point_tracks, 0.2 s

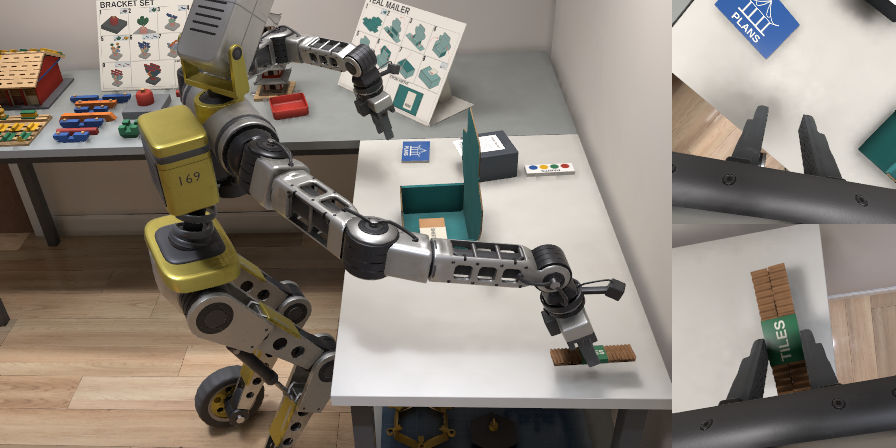R 442 221 1292, 48 72 50, 0 57 -82, 33. L 122 -233 1851, 31 71 63, 44 48 -76, 32. Base. Camera 1017, -8 -81 -58
0: (565.6, 303.8, 1.231)
1: (583.5, 338.7, 1.313)
2: (592.0, 360.4, 1.270)
10: (370.1, 90.8, 1.775)
11: (388.8, 134.2, 1.831)
12: (378.6, 126.2, 1.871)
base: (0.000, 0.000, 0.000)

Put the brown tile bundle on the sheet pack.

0: (565.9, 302.4, 1.230)
1: (584.0, 338.1, 1.311)
2: (592.1, 358.4, 1.270)
10: (370.1, 90.9, 1.775)
11: (388.9, 134.2, 1.831)
12: (378.6, 126.3, 1.871)
